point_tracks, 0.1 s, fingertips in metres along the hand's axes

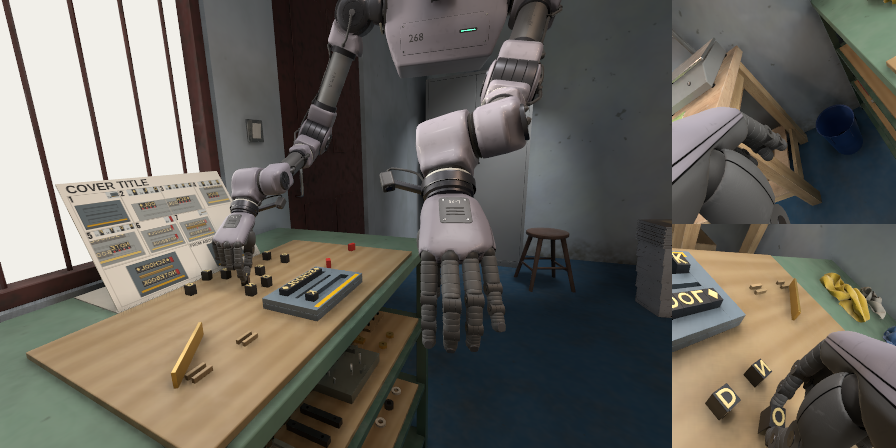R -208 113 720, 5 98 20, -22 21 -95, 5, tips 14 32 124, 22 61 125, 5 43 70, -11 40 62, -27 38 56. L 121 103 382, 5 98 21, 24 -22 95, 96, tips 15 12 123, 26 -105 124, 5 -106 125, -16 -106 122, -40 -102 103. Base. Camera 292, -5 -98 -21
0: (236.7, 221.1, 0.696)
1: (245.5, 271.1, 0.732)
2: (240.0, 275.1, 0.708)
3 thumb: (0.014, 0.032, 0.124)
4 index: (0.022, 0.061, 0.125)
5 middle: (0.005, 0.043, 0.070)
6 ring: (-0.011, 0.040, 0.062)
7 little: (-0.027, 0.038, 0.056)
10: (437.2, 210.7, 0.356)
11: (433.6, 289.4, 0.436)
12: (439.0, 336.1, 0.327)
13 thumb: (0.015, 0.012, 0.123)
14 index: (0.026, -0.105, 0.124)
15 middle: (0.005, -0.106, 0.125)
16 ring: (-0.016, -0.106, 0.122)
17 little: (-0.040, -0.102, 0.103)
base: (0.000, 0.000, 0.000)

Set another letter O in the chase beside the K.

0: (235.9, 210.3, 0.689)
1: (244.3, 261.7, 0.723)
2: (239.9, 264.6, 0.704)
3 thumb: (0.016, 0.044, 0.120)
4 index: (0.021, 0.049, 0.122)
5 middle: (0.005, 0.043, 0.067)
6 ring: (-0.011, 0.040, 0.059)
7 little: (-0.027, 0.038, 0.054)
10: (437.0, 210.9, 0.357)
11: (433.4, 289.5, 0.437)
12: (438.8, 336.1, 0.327)
